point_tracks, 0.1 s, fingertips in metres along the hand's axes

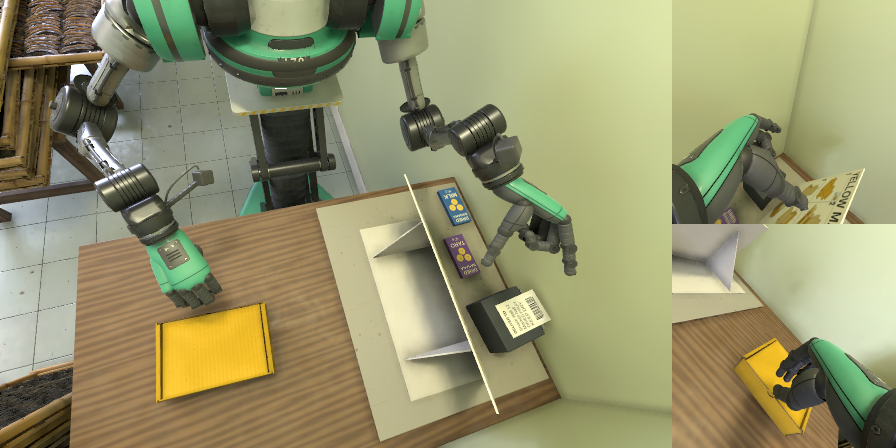R -239 114 582, -2 53 85, 58 69 -42, 10, tips 15 34 124, 21 59 125, 4 59 125, -12 60 122, -27 62 110. L 300 62 477, -5 97 25, -98 -10 18, 72, tips 15 12 123, 15 -106 124, 6 -43 74, -10 -40 66, -21 -39 59. Base. Camera 1606, 12 -41 -91
0: (183.6, 255.2, 0.480)
1: (205.9, 277.0, 0.588)
2: (212.4, 289.4, 0.575)
3 thumb: (0.015, 0.034, 0.124)
4 index: (0.021, 0.059, 0.125)
5 middle: (0.004, 0.059, 0.125)
6 ring: (-0.012, 0.060, 0.122)
7 little: (-0.027, 0.062, 0.110)
10: (544.9, 186.2, 0.447)
11: (495.9, 259.5, 0.485)
12: (560.2, 266.7, 0.469)
13 thumb: (0.015, 0.012, 0.123)
14 index: (0.015, -0.106, 0.124)
15 middle: (0.006, -0.043, 0.074)
16 ring: (-0.010, -0.040, 0.066)
17 little: (-0.021, -0.039, 0.059)
base: (0.000, 0.000, 0.000)

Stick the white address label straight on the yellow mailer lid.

0: (183.7, 255.2, 0.480)
1: (205.9, 276.9, 0.588)
2: (212.5, 289.4, 0.575)
6 ring: (-0.012, 0.061, 0.122)
10: (548.9, 190.7, 0.478)
11: (506.6, 261.9, 0.509)
12: (563.0, 263.9, 0.506)
17 little: (-0.021, -0.039, 0.060)
